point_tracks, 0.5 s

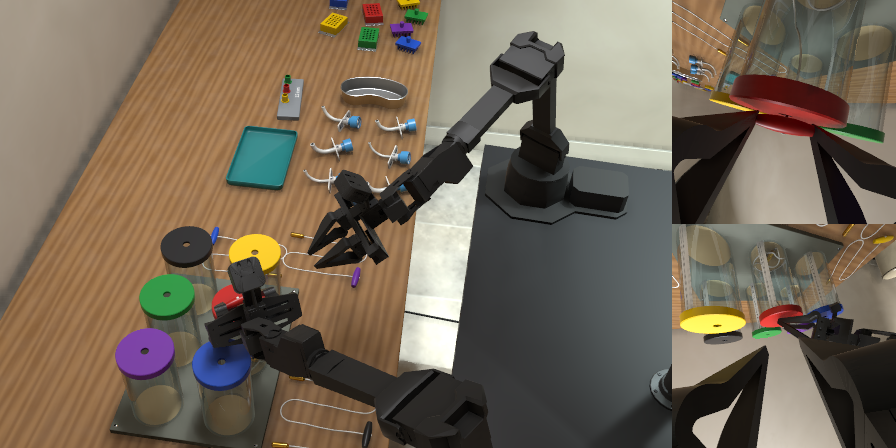R -32 53 1366, -81 57 12, 36 66 -65, 30. L -162 127 1371, -37 -25 89, -91 30 -29, 49. Camera 1241, 1 -71 -71
0: (375.0, 213.8, 1.351)
1: (310.6, 244.5, 1.382)
2: (321.1, 265.3, 1.349)
10: (258.7, 325.4, 1.264)
11: (218.1, 306.0, 1.361)
12: (257.1, 292.3, 1.381)

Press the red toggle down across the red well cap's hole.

0: (375.2, 213.8, 1.351)
1: (310.7, 244.5, 1.382)
2: (321.2, 265.2, 1.349)
10: (259.8, 324.7, 1.265)
11: (214.7, 306.7, 1.360)
12: (262.8, 290.0, 1.384)
